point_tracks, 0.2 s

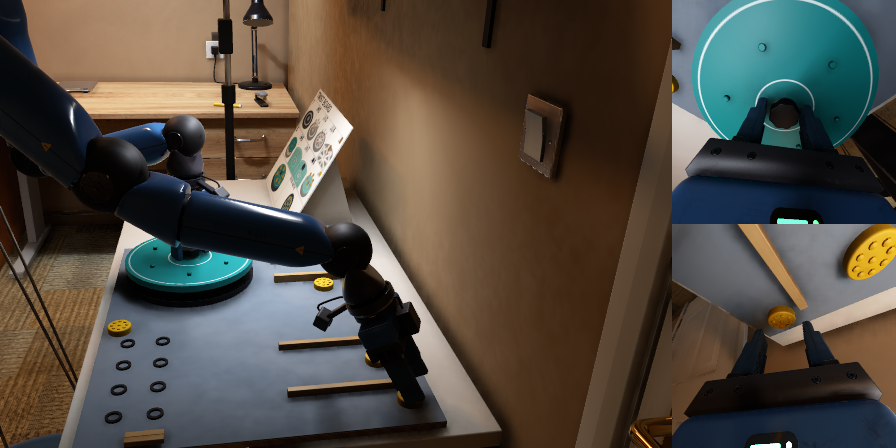R 113 225 918, 45 85 26, 20 -38 90, 51. L -280 48 1227, -4 92 39, -74 24 -63, 46. Base. Camera 1388, 4 -92 -39
0: (376.9, 311.6, 0.886)
1: (411.2, 395.3, 0.885)
2: (415.4, 365.5, 0.950)
10: (186.0, 189.2, 1.180)
11: (173.7, 252.5, 1.206)
12: (204.2, 243.4, 1.248)
base: (0.000, 0.000, 0.000)

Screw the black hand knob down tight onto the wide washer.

0: (377.0, 311.6, 0.886)
1: (411.2, 395.3, 0.885)
2: (415.5, 365.5, 0.950)
10: (185.6, 189.6, 1.180)
11: (176.4, 252.0, 1.210)
12: (200.9, 244.7, 1.244)
